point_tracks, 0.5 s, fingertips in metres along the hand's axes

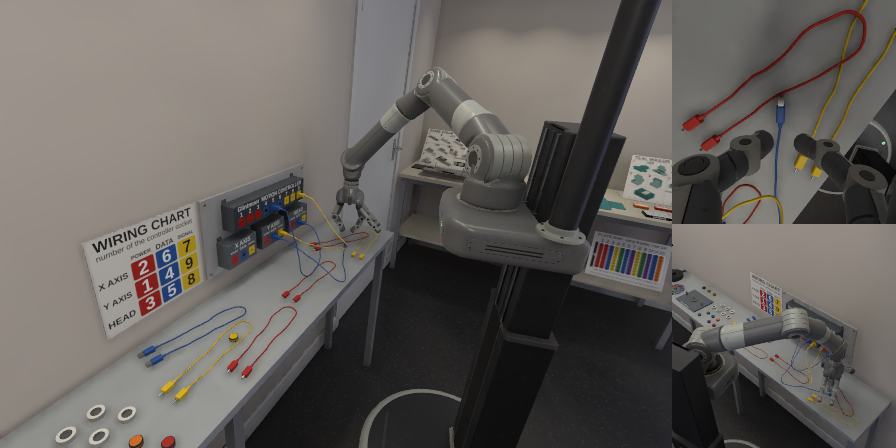R 49 12 1472, -6 91 40, 100 8 -3, 20, tips 0 -23 176, 30 123 158, 0 20 178, -30 123 159. Base. Camera 1523, 6 -91 -41
0: (349.0, 198.7, 1.424)
1: (342.1, 225.6, 1.473)
2: (351.7, 226.4, 1.471)
3 thumb: (0.000, -0.023, 0.176)
4 index: (0.030, 0.123, 0.158)
5 middle: (0.000, 0.020, 0.178)
6 ring: (-0.030, 0.123, 0.159)
base: (0.000, 0.000, 0.000)

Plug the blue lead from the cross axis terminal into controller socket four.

0: (347.6, 202.6, 1.432)
1: (340.7, 229.0, 1.482)
2: (350.3, 229.8, 1.481)
4 index: (0.030, 0.125, 0.157)
6 ring: (-0.030, 0.125, 0.156)
base: (0.000, 0.000, 0.001)
